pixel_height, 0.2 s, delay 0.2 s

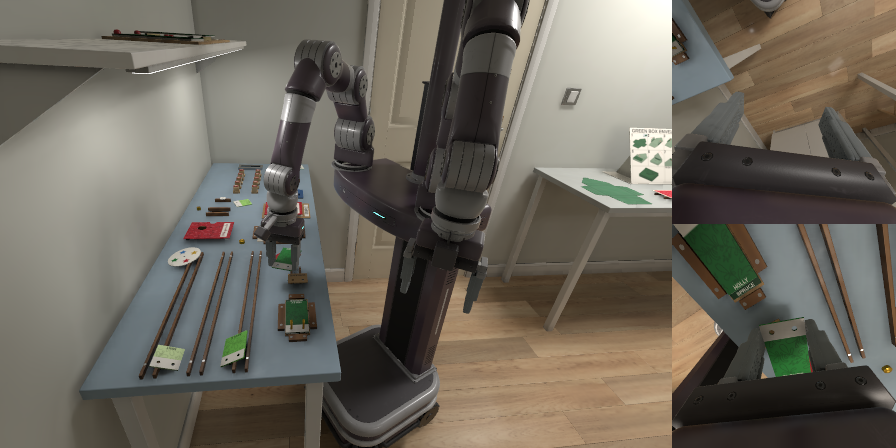R -105 502 707, 0 100 2, -98 -1 20, 51. L 191 366 447, 0 100 -1, 91 0 -42, 94. Base. Camera 586, 3 48 88, 100 -6 0

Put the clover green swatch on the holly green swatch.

R293290082499472499492 L435292219500500500500 B500500500
